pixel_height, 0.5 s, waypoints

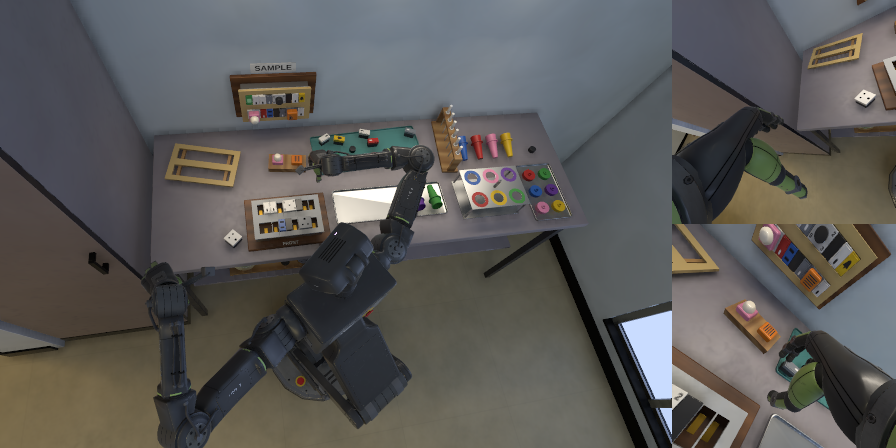R 64 1264 808, 0 100 0, -28 1 96, 56, tips 15 12 124, 24 82 125, 7 83 125, -10 41 65, -22 40 58. L -318 1071 300, 0 100 0, 63 0 -77, 96, tips 15 12 123, 21 -106 124, 4 -106 125, -13 -107 122, -28 -104 102. Base. Camera 1377, 10 90 42, 99 -11 0

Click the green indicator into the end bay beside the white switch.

R338149101501488499499t500500500i500500500m500500500r500500501l501499501 L174284305500500500500 B500500500
